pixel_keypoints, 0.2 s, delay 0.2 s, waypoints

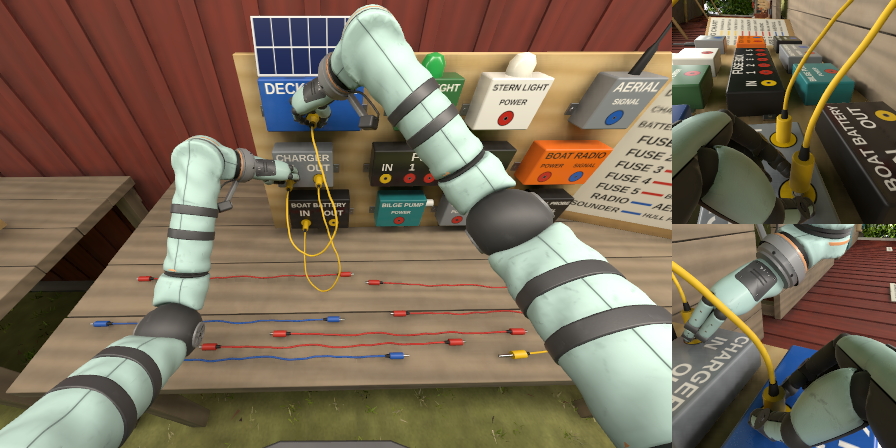R -45 -208 491, 3 1 100, -100 4 3, 5, tips 19 28 104, 13 54 105, 6 38 52. L -115 -105 585, 13 4 99, -98 14 13, 11, tips 12 -23 104, 13 -57 105, 6 -37 62. Base. Head 0 36. Camera 561, 0 -72 -70

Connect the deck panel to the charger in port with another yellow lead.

R469288461485343472468343470t495493500i500505500m500499505 L435434477444440481459437482t501502500i500499500m500500500 B500500500 E499499
